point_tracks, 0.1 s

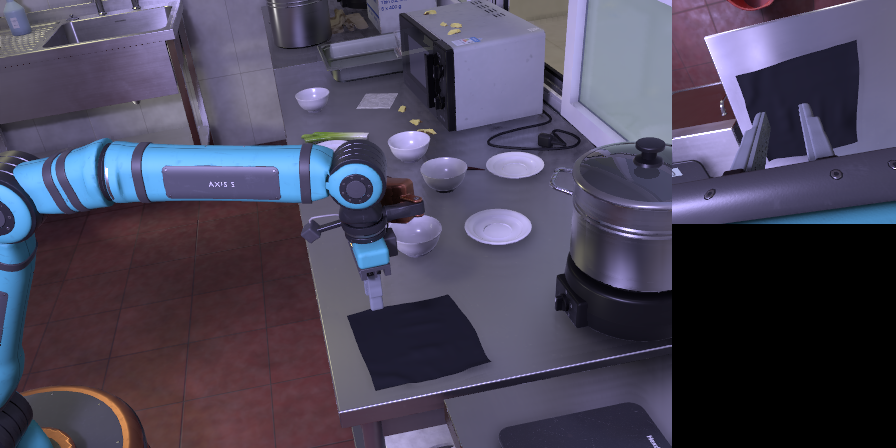R 61 115 1066, 13 84 52, -17 -50 85, 32. Camera 800, -13 -84 -52
0: (364.3, 232.1, 1.004)
1: (375.8, 302.7, 1.044)
2: (368.9, 284.2, 1.088)

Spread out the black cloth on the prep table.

0: (366.3, 235.9, 1.002)
1: (377.6, 306.3, 1.043)
2: (370.5, 287.5, 1.087)
